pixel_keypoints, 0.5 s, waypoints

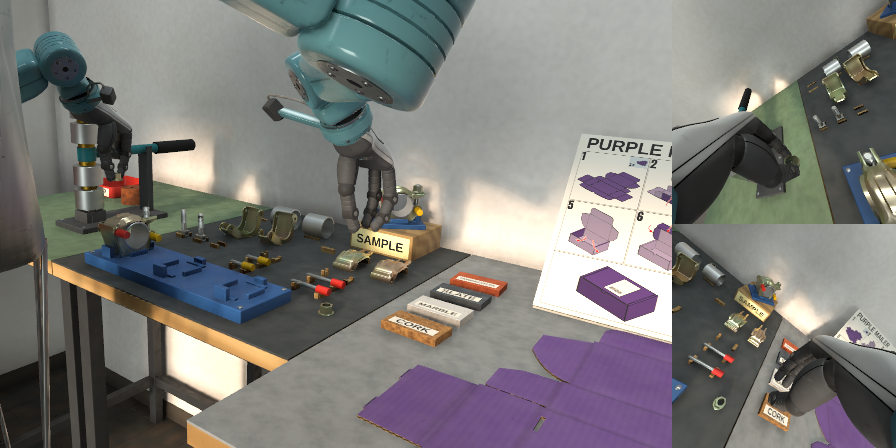R 36 -4 773, -6 97 25, 70 -14 70, 17, tips 15 31 124, 21 63 125, 4 63 125. L -406 -95 1034, -5 97 25, -24 23 -94, 3, tips 16 -35 125, 16 -61 125, 7 -45 63. Base. Camera 335, 6 -97 -25

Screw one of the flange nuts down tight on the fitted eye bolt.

R532363500515498498535491502t500501500i500501500m500500500 L306347451308452455309449451t501485494i502515494m500500500 B500500500
